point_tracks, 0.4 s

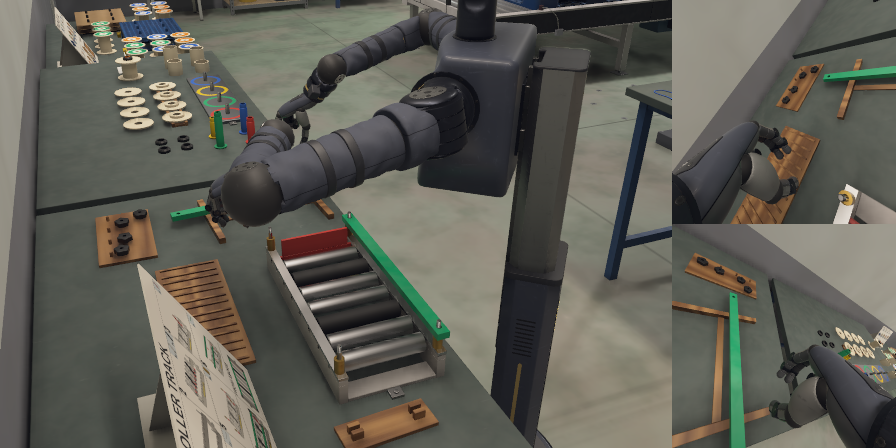R -112 -212 1789, 1 88 48, -97 -10 21, 33, tips 15 23 125, 24 71 125, 6 71 125, -10 40 66, -21 39 59. L -210 -8 1430, 2 88 48, 97 10 -21, 33, tips 14 -23 125, 24 -71 125, 7 -70 125, -10 -40 66, -21 -39 60. Base. Camera 830, -2 -87 -49
0: (289.7, 97.1, 1.732)
1: (301.8, 142.4, 1.784)
2: (282.1, 140.8, 1.795)
3: (0.015, 0.023, 0.125)
4: (0.024, 0.071, 0.125)
5: (0.006, 0.071, 0.125)
6: (-0.010, 0.040, 0.066)
7: (-0.021, 0.039, 0.059)
10: (228.7, 166.1, 1.372)
11: (246.0, 220.2, 1.424)
12: (221.9, 217.7, 1.435)
13: (0.014, -0.023, 0.125)
14: (0.024, -0.071, 0.125)
15: (0.007, -0.070, 0.125)
16: (-0.010, -0.040, 0.066)
17: (-0.021, -0.039, 0.060)
base: (0.000, 0.000, 0.000)

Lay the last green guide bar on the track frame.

0: (290.0, 97.0, 1.729)
1: (302.0, 142.3, 1.781)
2: (282.2, 140.7, 1.793)
10: (229.2, 166.4, 1.369)
11: (246.4, 220.5, 1.422)
12: (222.1, 218.0, 1.433)
13: (0.015, -0.022, 0.125)
base: (0.035, -0.001, -0.063)
